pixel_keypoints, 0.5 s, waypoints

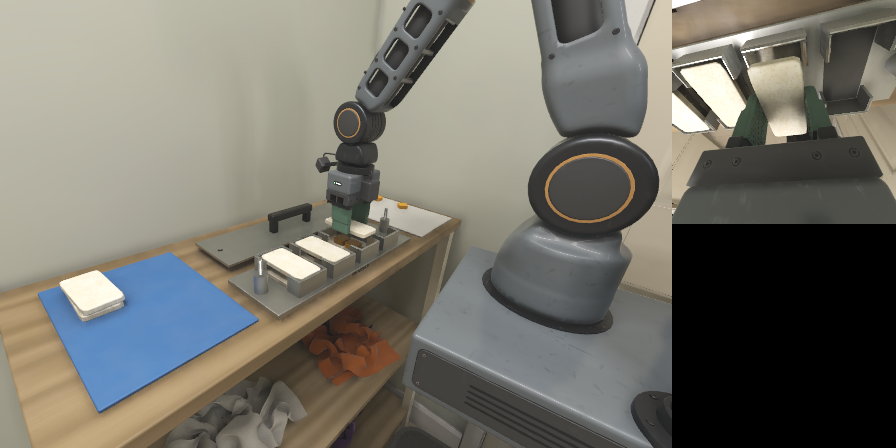R 28 -4 619, -8 92 38, 65 -25 72, 44. Base. Camera 1164, 7 -92 -38

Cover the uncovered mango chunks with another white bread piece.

R517422514503516518521504510 B500500500
